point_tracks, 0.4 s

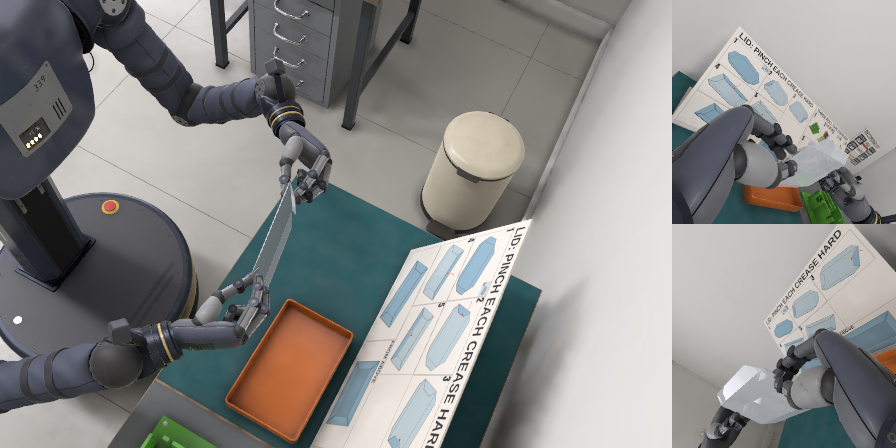R -126 85 951, 48 -78 41, 88 44 -20, 0, tips 15 45 122, 23 55 125, 7 56 124, -10 43 56, -22 42 51. L -69 -52 1033, -31 84 -44, -95 -27 15, 6, tips 15 -36 125, 24 -56 127, 6 -57 125, -10 -41 66, -21 -39 59. Base. Camera 1091, 9 -48 -87
0: (205.2, 348.7, 0.902)
1: (244.9, 276.9, 0.953)
2: (256.3, 283.1, 0.949)
3: (0.015, 0.045, 0.122)
4: (0.023, 0.055, 0.125)
5: (0.007, 0.056, 0.124)
6: (-0.010, 0.043, 0.056)
7: (-0.022, 0.042, 0.051)
10: (316.2, 133.1, 1.086)
11: (285.3, 188.9, 1.035)
12: (300.2, 192.9, 1.031)
13: (0.015, -0.036, 0.125)
14: (0.024, -0.056, 0.127)
15: (0.006, -0.057, 0.125)
16: (-0.010, -0.041, 0.066)
17: (-0.021, -0.039, 0.059)
base: (0.000, 0.000, 0.000)

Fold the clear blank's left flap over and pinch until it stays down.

0: (205.5, 348.9, 0.902)
1: (245.2, 277.2, 0.953)
2: (256.6, 283.3, 0.949)
3: (0.022, 0.075, 0.105)
4: (0.019, 0.034, 0.114)
5: (0.005, 0.038, 0.113)
6: (-0.010, 0.043, 0.055)
7: (-0.021, 0.041, 0.052)
10: (316.0, 133.9, 1.086)
11: (286.7, 190.0, 1.034)
12: (298.3, 193.2, 1.031)
13: (0.020, -0.075, 0.104)
14: (0.019, -0.035, 0.115)
15: (0.005, -0.040, 0.115)
16: (-0.010, -0.041, 0.062)
17: (-0.020, -0.039, 0.055)
